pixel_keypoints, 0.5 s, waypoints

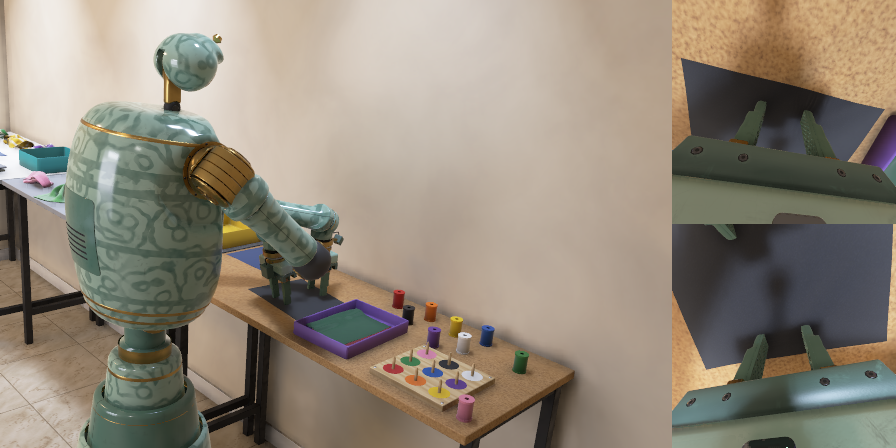R -153 203 1949, 8 91 41, 63 27 -72, 46. L -55 187 2028, -8 96 28, 63 27 -73, 47. Base. Camera 754, 8 -96 -28

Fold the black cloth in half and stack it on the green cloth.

R440551500438601500452614500 L485537500 B500500500
